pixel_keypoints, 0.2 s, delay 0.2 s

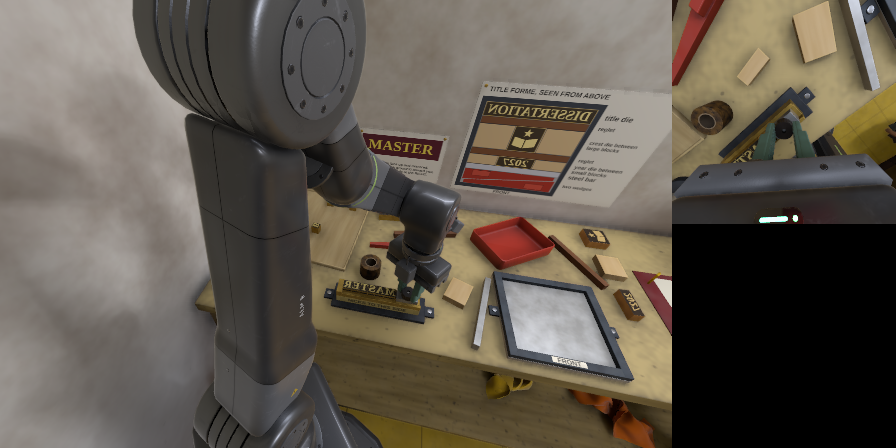R 153 140 634, 0 73 69, 64 53 -56, 24. Camera 604, 0 -73 -68

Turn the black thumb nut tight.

R582540500573588499571607500
